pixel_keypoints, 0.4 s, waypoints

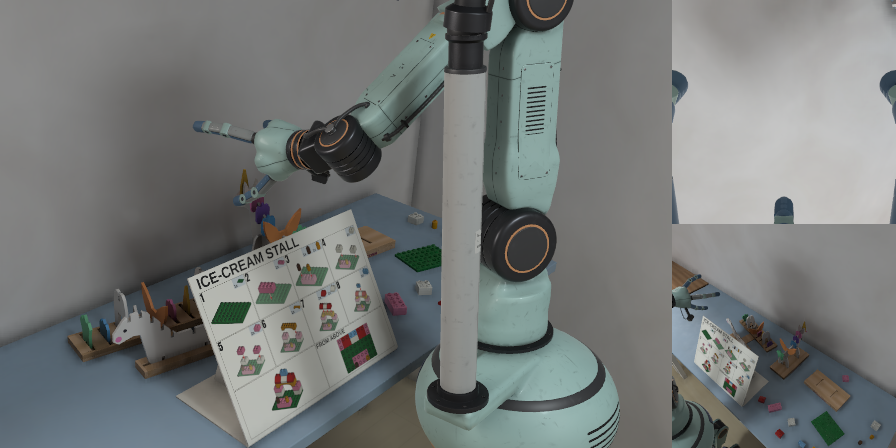R -162 -120 1274, -71 -5 70, -59 59 -56, 142, tips 0 -82 147, 71 41 147, -71 41 147. Base. Camera 900, 6 -90 -42

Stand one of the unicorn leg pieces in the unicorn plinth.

R413406524401389522344451533t500515499i486492499m514492499 B500500500
